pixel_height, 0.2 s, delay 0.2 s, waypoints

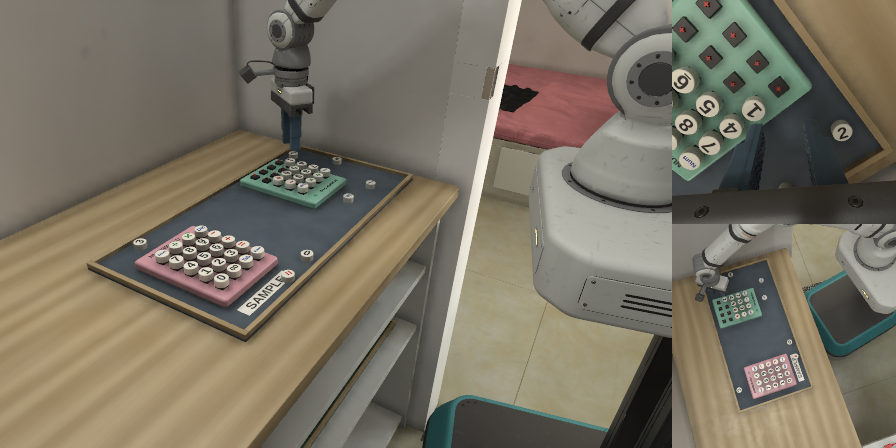R -76 410 1025, 0 100 -1, -45 1 89, 30. Base. Camera 482, 2 51 86, 100 -4 0

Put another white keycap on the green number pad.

R292132069500425501500
